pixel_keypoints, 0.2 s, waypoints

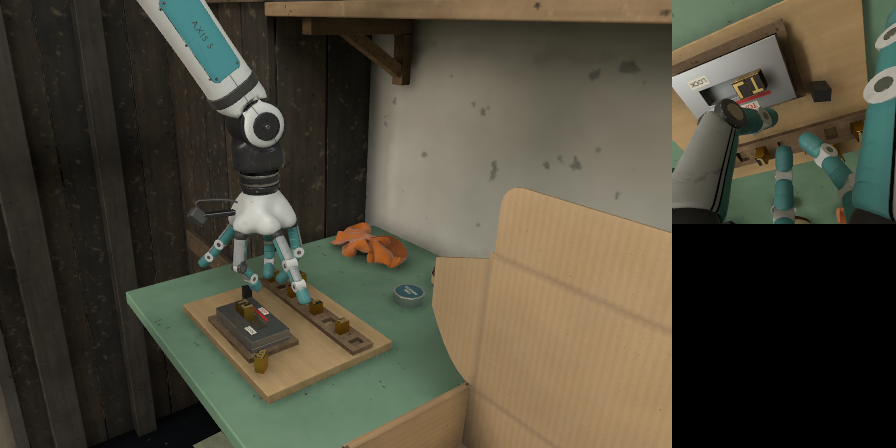R -113 87 867, 2 93 36, 61 -30 74, 30, tips 0 -23 147, 110 -36 132, 14 19 147, -13 19 147, -113 -36 129. Camera 478, 2 -93 -36

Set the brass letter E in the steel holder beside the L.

R441462541440573533449552546t500499500i504499496m501501500r500500499l500500500
